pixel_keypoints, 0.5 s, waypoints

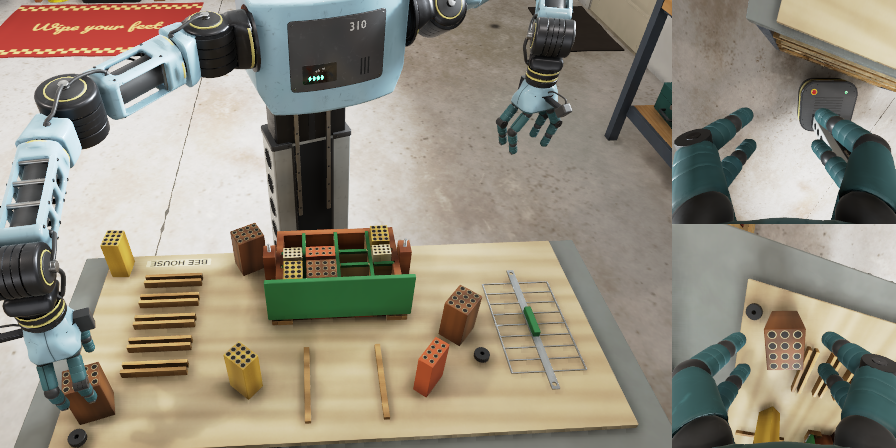R -386 221 819, 0 74 67, -34 -63 70, 73, tips 19 -44 131, 19 45 131, -19 45 131, -19 -45 131. L 393 -176 1152, 0 74 67, -93 24 -27, 59, tips 19 38 131, 19 -38 131, -19 -38 131, -19 38 131. Base. Camera 1681, 0 -74 -67

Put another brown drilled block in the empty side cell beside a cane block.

R218656518245746538245711496t500525498i500471496m500471496r500530496 L700295500669380499702367501t500500500i500499500m500499500r500500500 B500500500
